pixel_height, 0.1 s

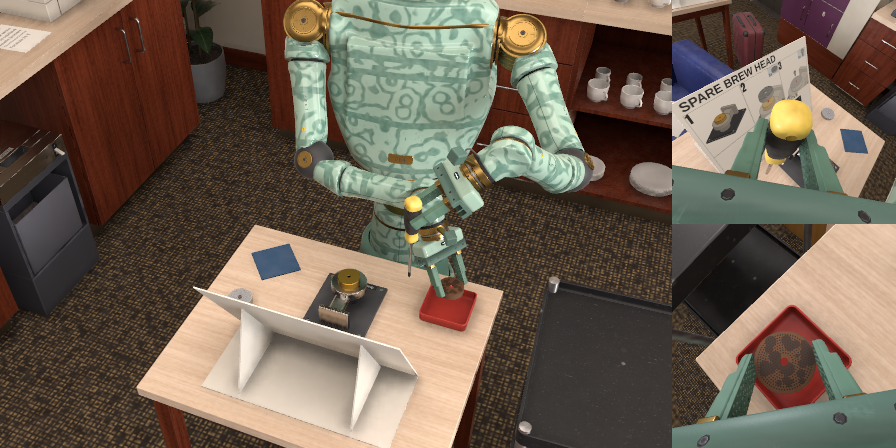R 232 1261 1208, 30 86 -43, -82 0 -57, 56. L 126 944 1084, -81 56 -16, -21 -2 98, 32. Base. Camera 1342, -1 66 75, 100 2 0

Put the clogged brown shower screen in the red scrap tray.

R449290061500499500490 L413214399500500500468 B500500500
